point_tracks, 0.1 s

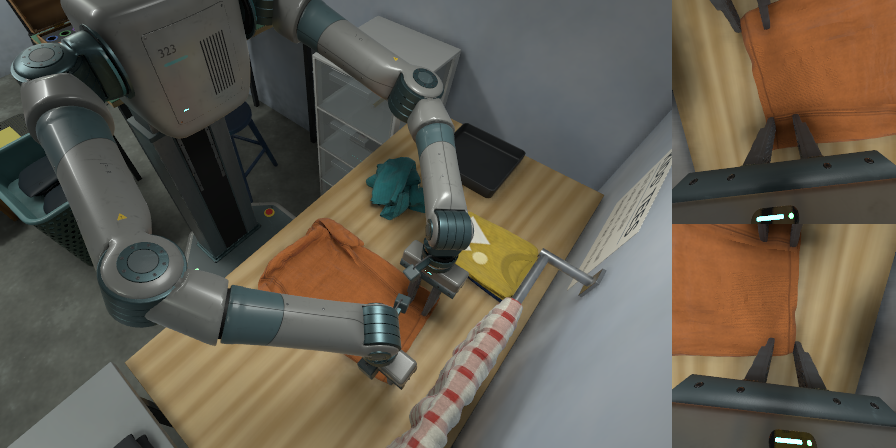R 101 311 771, 15 56 81, 73 49 -47, 36. L 194 188 856, -5 68 73, -75 -51 42, 33. Base. Camera 1608, 0 -57 -82
0: (379.7, 354.5, 0.673)
1: (372.2, 361.0, 0.784)
2: (393.1, 378.9, 0.757)
10: (429.9, 273.3, 0.769)
11: (408.1, 296.4, 0.867)
12: (427.2, 309.9, 0.845)
base: (0.000, 0.000, 0.000)

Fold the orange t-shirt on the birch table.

0: (378.5, 353.9, 0.676)
1: (372.4, 361.4, 0.785)
2: (391.0, 377.3, 0.762)
10: (428.6, 273.5, 0.772)
11: (408.0, 297.2, 0.869)
12: (425.2, 309.4, 0.849)
